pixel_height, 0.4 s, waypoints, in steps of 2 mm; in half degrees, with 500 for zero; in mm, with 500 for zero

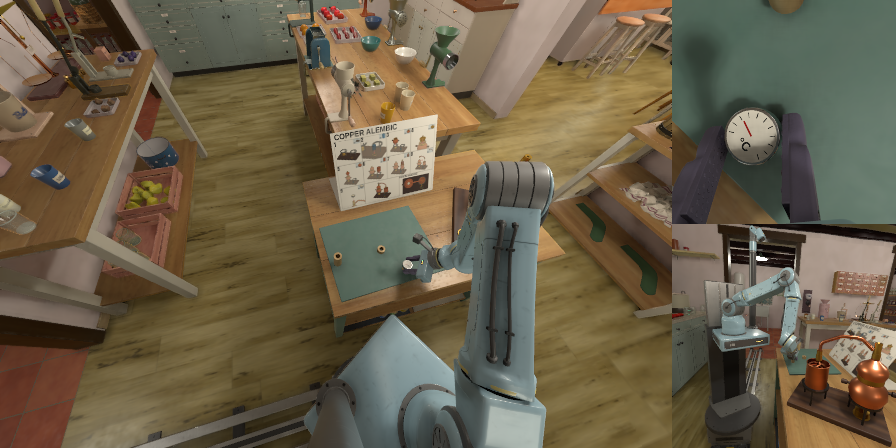R 263 746 318, -60 76 25, 38 0 92, 39. Camera 1549, 0 84 54, 100 0 0

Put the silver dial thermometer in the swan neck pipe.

R409260402500500500490
